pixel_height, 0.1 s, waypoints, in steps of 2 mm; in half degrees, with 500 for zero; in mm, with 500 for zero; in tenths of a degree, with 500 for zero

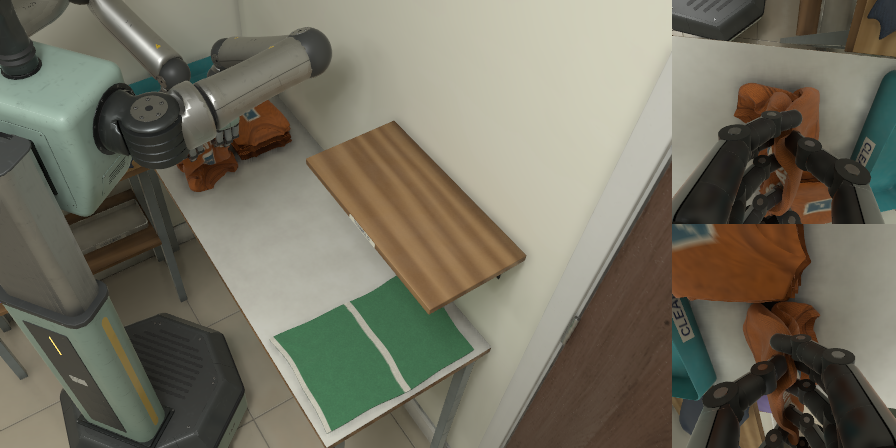R -302 1249 1298, -16 97 17, 51 23 -83, 1, tips 0 -5 144, 23 -3 144, 0 14 148, -23 2 145. L -385 1253 1246, -7 97 22, -53 -22 82, 4, tips 0 9 144, 23 6 143, 0 -13 147, -23 -1 146. Base. Camera 2130, 1 78 62, 100 -1 0

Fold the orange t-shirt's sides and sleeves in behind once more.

R218127454501500501499t500510495i500500500m500489496r500497499 L184142452501500501496t500492495i500500500m500509497r500503498 B500500500
